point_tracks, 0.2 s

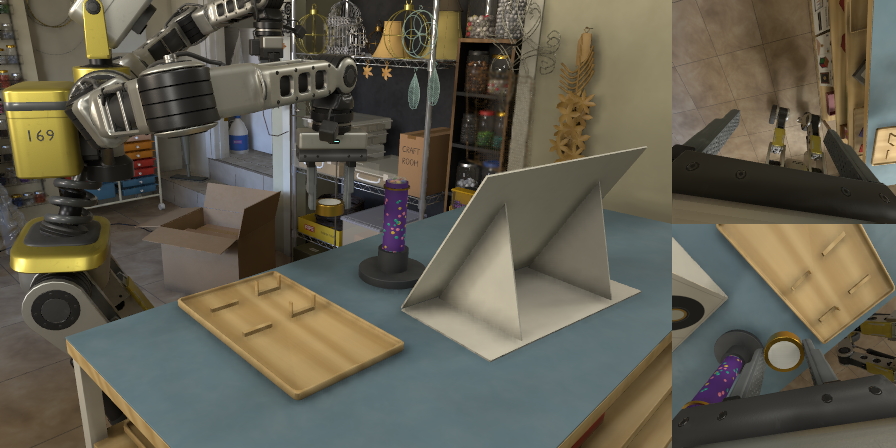R -11 -38 952, -3 95 32, -98 3 -18, 48. L -162 -330 1368, -2 95 32, 31 31 -90, 110. Base. Camera 441, 2 -95 -32
0: (330.7, 129.6, 0.914)
1: (348.4, 200.1, 0.958)
2: (308.8, 200.9, 0.946)
10: (267.4, 35.3, 1.330)
11: (274.2, 89.9, 1.310)
12: (263.1, 84.9, 1.427)
base: (0.000, 0.000, 0.000)

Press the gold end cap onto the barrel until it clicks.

0: (353.6, 111.3, 0.930)
1: (367.6, 181.4, 0.973)
2: (334.5, 182.1, 0.963)
10: (267.4, 35.2, 1.330)
11: (274.2, 89.8, 1.310)
12: (263.2, 84.9, 1.427)
